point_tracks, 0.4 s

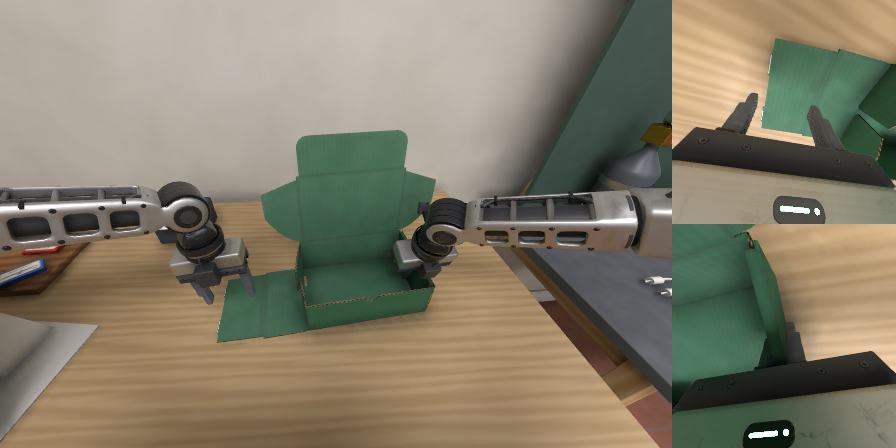R 164 110 580, -6 54 84, 98 -11 14, 9. L -209 136 504, 7 77 63, 98 -16 9, 70. Base. Camera 467, 0 -78 -62
0: (426.3, 246.9, 0.479)
1: (401.3, 272.2, 0.578)
2: (413.3, 270.5, 0.582)
10: (205.6, 249.0, 0.428)
11: (252.1, 287.9, 0.508)
12: (205.7, 296.4, 0.499)
base: (0.000, 0.000, 0.000)

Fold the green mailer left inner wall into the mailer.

0: (425.6, 252.6, 0.488)
1: (402.6, 275.7, 0.588)
2: (410.8, 274.5, 0.590)
10: (206.3, 249.3, 0.432)
11: (252.4, 288.1, 0.511)
12: (206.3, 296.5, 0.503)
